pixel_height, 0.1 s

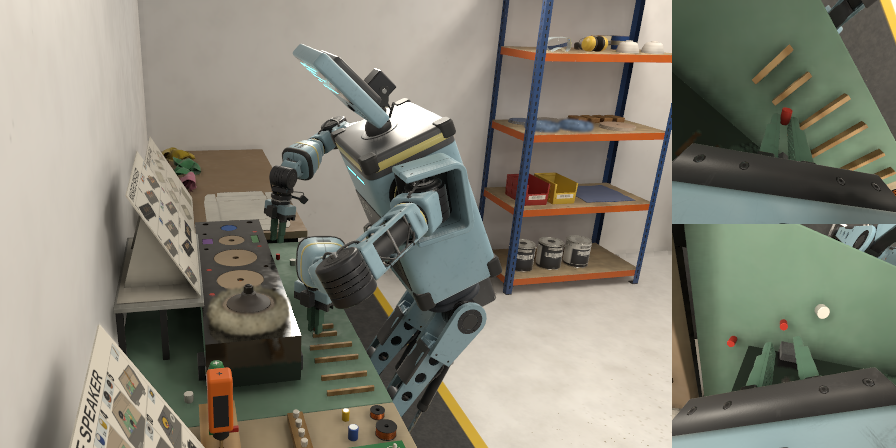R -173 757 1931, -9 99 -10, 69 -1 -73, 27. L -28 792 1402, -1 100 1, 78 2 -63, 12. Base. Camera 835, 1 34 94, 100 -3 0

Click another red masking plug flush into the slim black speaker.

R276237078 L314326045500500500488 B500500500
